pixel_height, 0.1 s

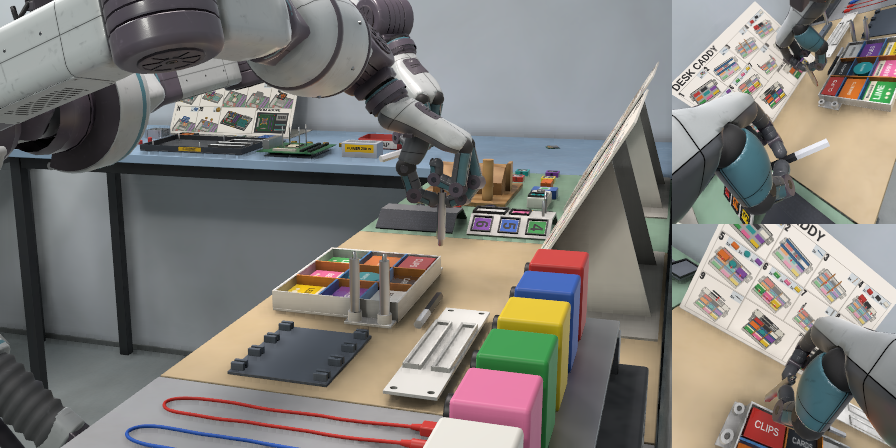R 151 298 1328, 3 100 -1, 92 -3 -39, 0, tips 24 43 133, 27 71 135, 9 56 78. L 132 254 1585, 0 100 1, -57 -1 82, 0, tips 24 -45 133, 27 -69 135, 9 -56 79. Base. Camera 406, 0 23 97, 100 2 0

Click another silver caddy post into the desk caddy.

R436211096501495501499t501506498i501493497m500500500 L413150153t500497498i501503498m500501501 B500500500
